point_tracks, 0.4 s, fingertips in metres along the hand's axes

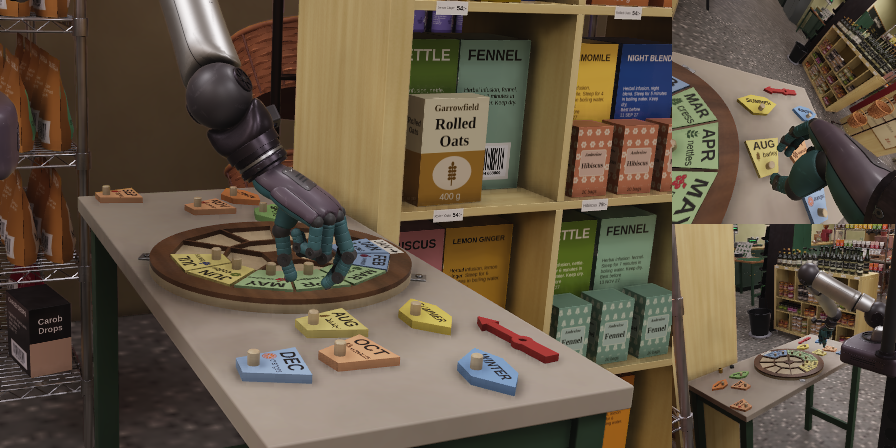R -31 59 1176, -4 96 27, 96 11 -24, 32, tips 14 23 124, 24 70 126, 6 70 125, -10 40 66, -21 39 60. Base. Camera 437, 5 -96 -26
0: (313.1, 175.1, 1.143)
1: (288.8, 269.7, 1.182)
2: (330.4, 275.1, 1.170)
3 thumb: (0.014, 0.023, 0.124)
4 index: (0.024, 0.070, 0.126)
5 middle: (0.006, 0.070, 0.125)
6 ring: (-0.010, 0.040, 0.066)
7 little: (-0.021, 0.039, 0.060)
base: (0.000, 0.000, 0.000)

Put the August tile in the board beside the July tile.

0: (316.3, 193.9, 1.145)
1: (292.6, 287.8, 1.184)
2: (333.0, 294.4, 1.167)
3 thumb: (0.014, 0.022, 0.124)
4 index: (0.024, 0.071, 0.125)
